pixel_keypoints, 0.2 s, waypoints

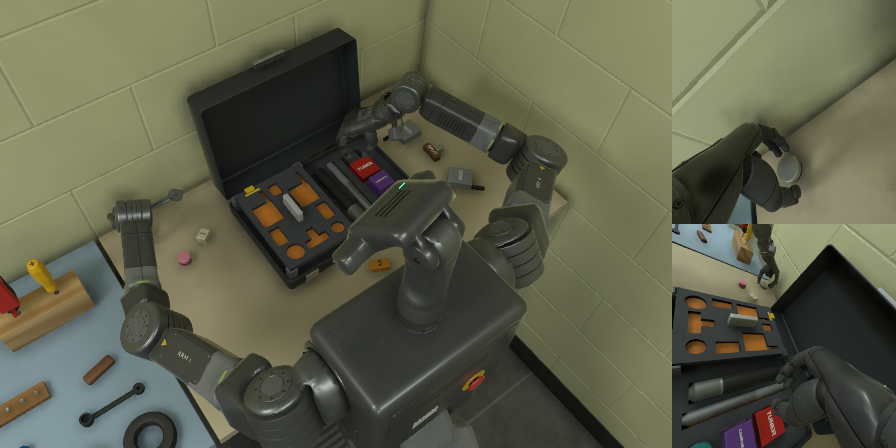R 51 -170 1476, 0 57 82, -99 -13 8, 20, tips 15 29 124, 23 65 125, 6 64 125, -10 40 66, -21 39 59. L -468 17 1497, 0 57 82, 59 67 -46, 49, tips 15 -15 124, 24 -79 125, 6 -79 125, -10 -40 66, -21 -39 59. Base. Camera 1268, 0 -57 -82

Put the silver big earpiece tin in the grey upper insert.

R522339500529394500511391500t500500500i500500500m500500500r500500500l500500500 L293466501313523503301497500t500496500i500505500m500505500r500500500l500500500 B500500500
